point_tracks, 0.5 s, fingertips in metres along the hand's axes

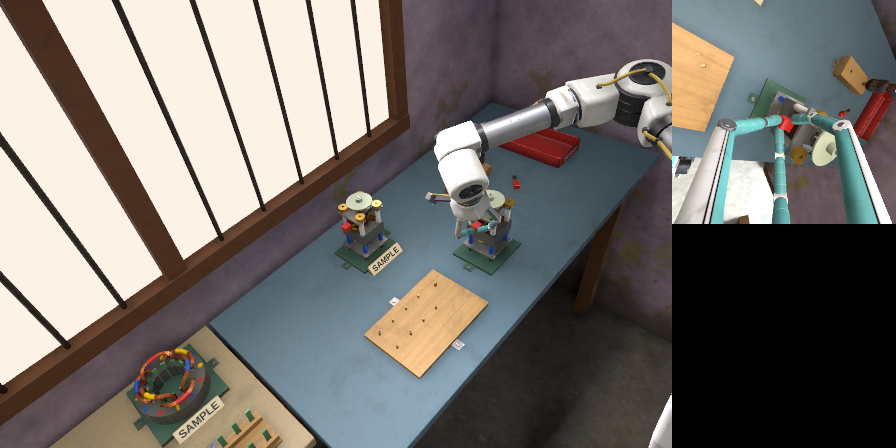R 342 6 1193, 33 34 88, 62 -78 6, 15, tips 0 -10 200, 13 11 200, -14 -1 198. Base. Camera 1004, -15 -72 -68
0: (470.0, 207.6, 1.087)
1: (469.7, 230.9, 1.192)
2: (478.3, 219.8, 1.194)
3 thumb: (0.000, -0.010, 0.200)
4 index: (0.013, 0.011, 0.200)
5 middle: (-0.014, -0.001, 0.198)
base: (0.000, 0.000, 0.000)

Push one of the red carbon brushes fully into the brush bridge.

0: (473.0, 206.0, 1.093)
1: (474.4, 226.9, 1.198)
2: (480.3, 219.6, 1.199)
3 thumb: (0.000, -0.009, 0.198)
4 index: (0.007, -0.003, 0.197)
5 middle: (-0.010, -0.002, 0.197)
